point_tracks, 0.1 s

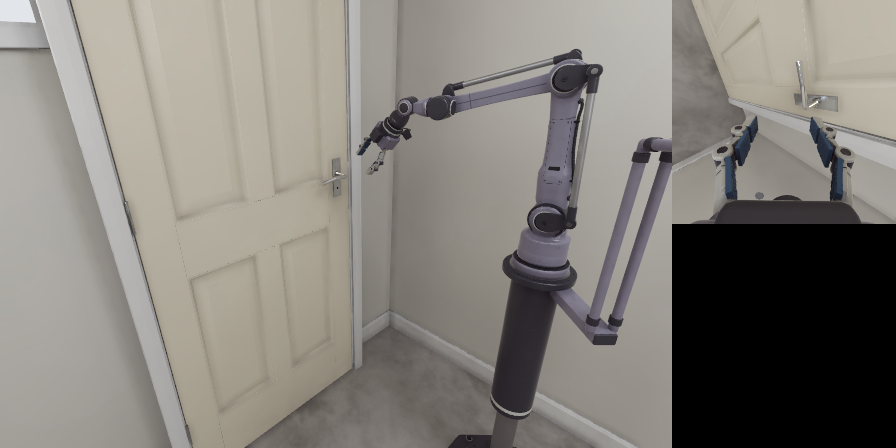R 98 -207 1195, -45 53 72, -36 -85 39, 70. Camera 1382, -3 -92 -39
0: (384.8, 134.5, 1.108)
1: (370.3, 171.0, 1.178)
2: (359.6, 149.6, 1.213)

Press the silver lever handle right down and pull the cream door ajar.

0: (373.6, 146.5, 1.141)
1: (356.5, 178.5, 1.217)
2: (346.1, 155.6, 1.238)
